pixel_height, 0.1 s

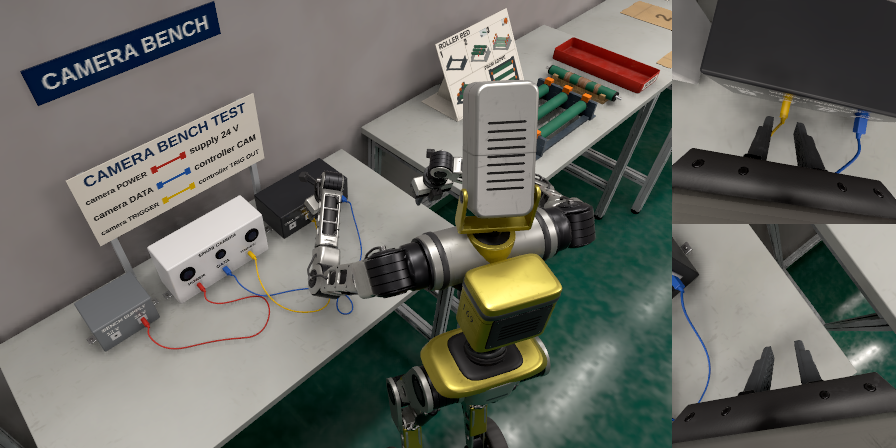R 231 1147 1199, -10 94 32, 96 0 29, 30. L -107 1198 1202, -28 90 33, 76 0 65, 30. Base. Camera 1281, -3 72 69, 100 4 0

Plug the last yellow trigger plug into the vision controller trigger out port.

R423199134 L322211114499500500500
